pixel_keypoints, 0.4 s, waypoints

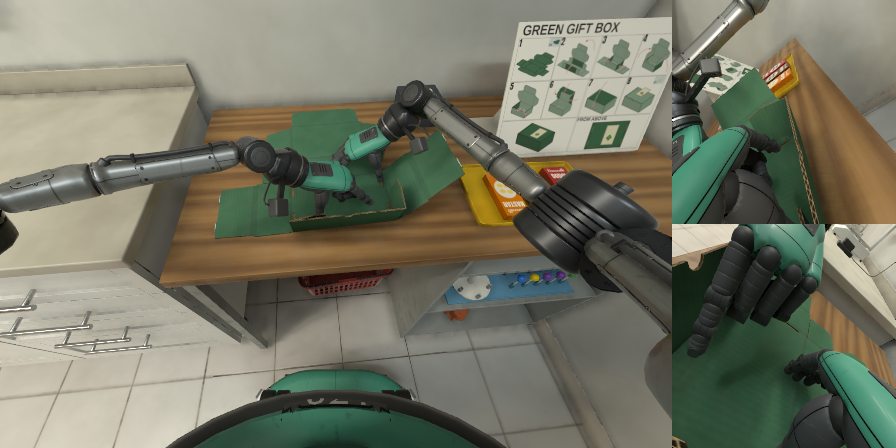R 52 -113 648, -4 56 83, -100 3 -6, 96, tips 15 -12 123, 21 105 124, 4 106 126, -13 107 122, -28 104 102. L 16 -31 560, 22 51 83, -95 31 7, 71, tips 14 11 123, 15 -106 124, 6 -43 74, -10 -40 66, -21 -39 60. Base. Head 0 49. Camera 480, 0 -58 -82

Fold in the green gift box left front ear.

R523380525542436517497440524t500502501i500500500m495506500r500500500l500500501 L492418511488484508524466509t501499500i500500500m500500500r500500501l500500500 B500500500
